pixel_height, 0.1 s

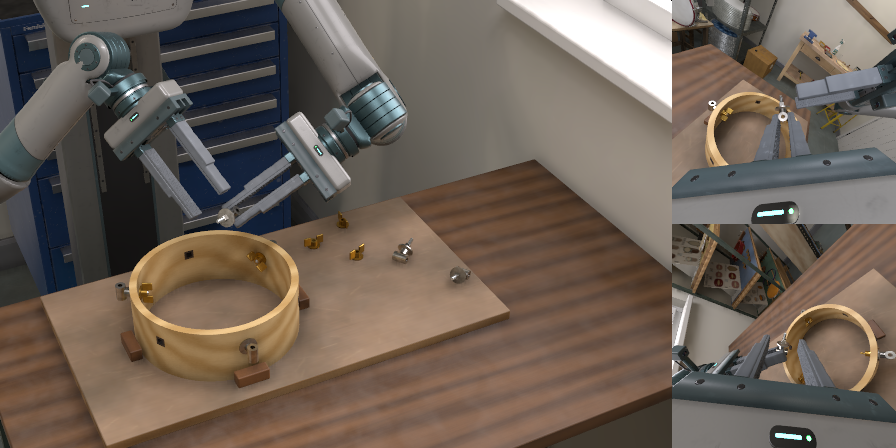R -181 904 1343, 61 62 -50, -70 71 4, 52. L -141 940 1355, -80 45 -38, -59 -61 53, 15. Camera 1152, 0 58 82, 100 -1 0

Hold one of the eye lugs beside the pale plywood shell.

R206176252491470515500 L246214210498502496485
